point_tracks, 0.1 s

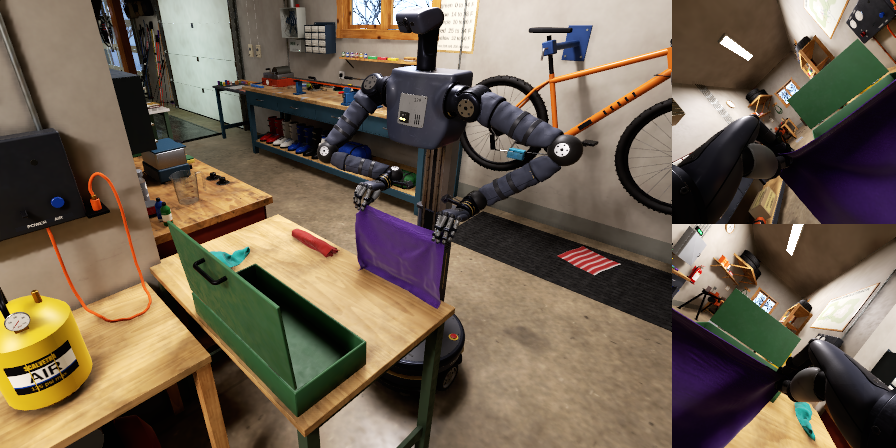R 101 -62 1547, -47 88 -9, -53 -36 -77, 0, tips 15 43 125, 23 51 126, 4 50 125, -13 47 122, -28 49 109. L 331 48 1323, -45 88 -11, 56 38 73, 0, tips 15 -44 124, 22 -51 126, 6 -50 126, -13 -47 122, -28 -49 110. Base. Camera 926, -2 -89 -46
0: (375.9, 179.6, 1.558)
1: (362.7, 207.9, 1.555)
2: (360.2, 205.9, 1.540)
3: (0.015, 0.043, 0.125)
4: (0.023, 0.051, 0.126)
5: (0.004, 0.050, 0.125)
6: (-0.013, 0.047, 0.122)
7: (-0.028, 0.049, 0.109)
10: (451.7, 205.5, 1.336)
11: (437.3, 238.8, 1.331)
12: (435.0, 236.7, 1.316)
13: (0.015, -0.044, 0.124)
14: (0.022, -0.051, 0.126)
15: (0.006, -0.050, 0.126)
16: (-0.013, -0.047, 0.122)
17: (-0.028, -0.049, 0.110)
base: (0.000, 0.000, 0.000)

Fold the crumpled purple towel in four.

0: (374.4, 182.2, 1.549)
1: (361.6, 210.9, 1.548)
2: (359.0, 209.0, 1.533)
3: (0.019, 0.075, 0.108)
4: (0.019, 0.032, 0.117)
5: (0.005, 0.041, 0.121)
6: (-0.013, 0.048, 0.122)
10: (450.4, 208.7, 1.327)
11: (436.4, 242.5, 1.324)
12: (433.9, 240.5, 1.309)
13: (0.019, -0.074, 0.109)
14: (0.019, -0.032, 0.117)
15: (0.005, -0.038, 0.120)
